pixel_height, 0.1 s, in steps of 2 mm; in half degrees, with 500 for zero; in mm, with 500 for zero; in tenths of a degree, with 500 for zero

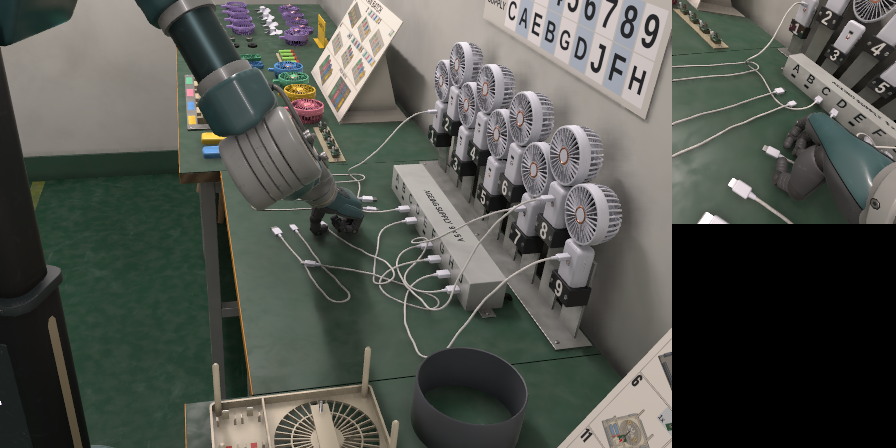R 17 675 1119, -14 97 20, 82 0 57, 6, tips 18 32 106, 18 62 108, 6 43 74, -10 40 66, -22 39 59. Base. Camera 1470, 2 51 86, 100 -4 0

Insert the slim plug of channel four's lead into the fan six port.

R329232396500500500496t499504501i500497501m500500499r500500499l500500500 B500500500
